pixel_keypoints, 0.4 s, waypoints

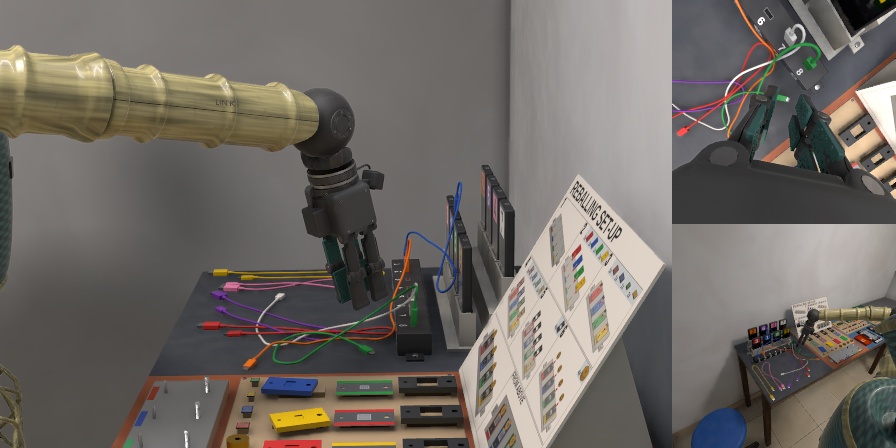R 32 84 1480, 22 91 35, 52 19 -83, 26. Base. Camera 521, -3 -97 -23

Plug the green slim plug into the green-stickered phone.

R512466495504593487532600496 B500500500
